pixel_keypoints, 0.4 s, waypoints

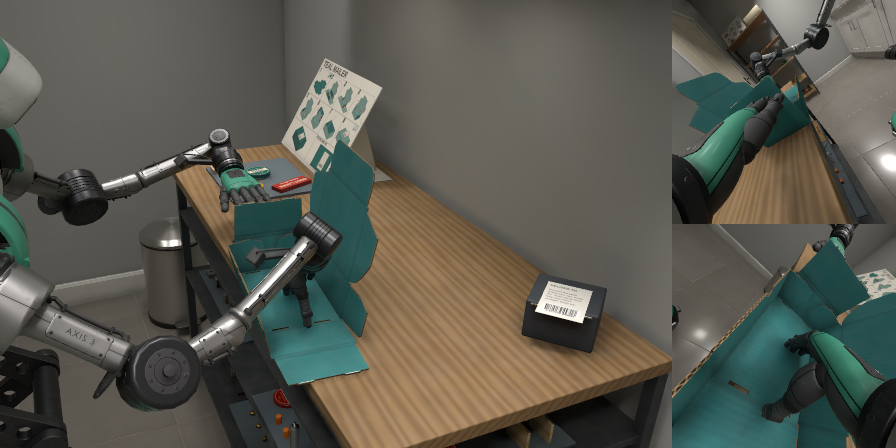R -70 150 1242, 5 89 46, -35 -42 84, 96, tips 16 -8 122, 21 106 124, 5 105 126, -13 107 121, -28 105 102. L -206 9 1452, 17 99 3, -38 4 92, 30, tips 55 -104 74, 26 -144 97, 4 -154 100, -18 -145 97, -40 -124 84. Base. Camera 1452, 1 -91 -42

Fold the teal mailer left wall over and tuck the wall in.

R457543505471651504453606501t497501500i500500500m501497502r500500500l500499500 L396423501401505510409504492t514563538i496525521m500530520r503514512l504505506 B501500500
